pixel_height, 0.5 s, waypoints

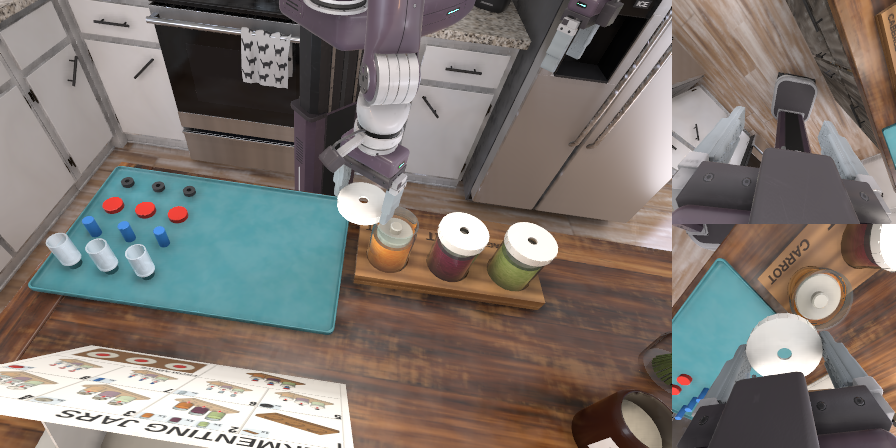R 83 468 451, -2 100 -2, 78 0 -62, 86. L 493 341 766, 0 100 0, -77 0 -63, 94. Base. Camera 641, 6 76 64, 100 -8 0

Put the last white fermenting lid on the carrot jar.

R400200184501426500491 L563056300500500500500 B500500500
